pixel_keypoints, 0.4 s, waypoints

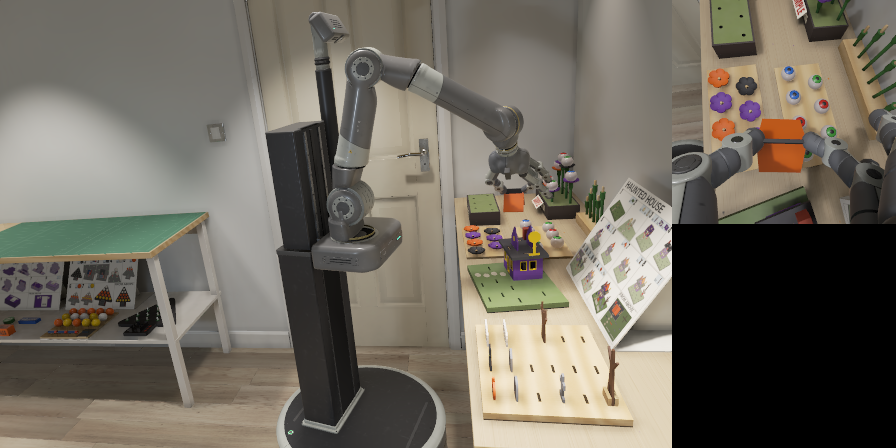R 546 -111 1515, 37 56 74, 90 -2 -44, 39, tips 0 -33 175, 30 96 175, 0 30 177, -30 99 175. Base. Camera 649, -12 -94 -31

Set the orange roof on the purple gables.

R687415387676459394693455404t500512497i500500500m500482494r500500500 B500500500
